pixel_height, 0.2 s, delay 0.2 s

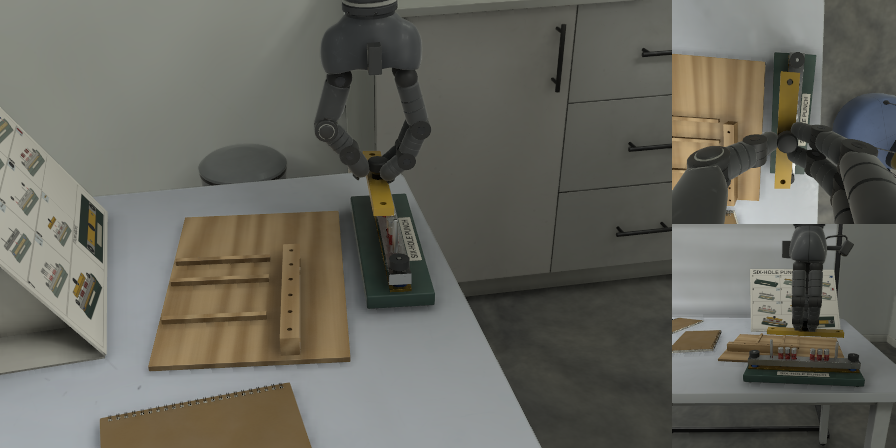R 32 426 928, 2 100 0, 100 -2 5, 11, tips 0 -17 176, 15 18 178, -15 15 177. Camera 553, -2 48 88, 100 3 0

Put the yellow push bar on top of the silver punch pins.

R381162124500500500489t500517492i500484494m500488495
